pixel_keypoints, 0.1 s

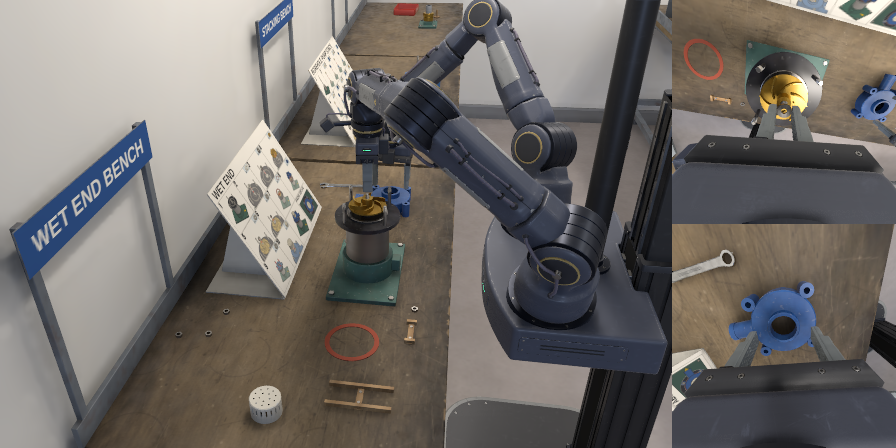R 153 -116 1736, 3 86 52, 96 12 -26, 76. L 70 -90 1385, 3 86 52, 7 -52 85, 21. Base. Camera 888, -3 -85 -52

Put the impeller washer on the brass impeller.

R554377500 L530369504531439501530450506 B500500500
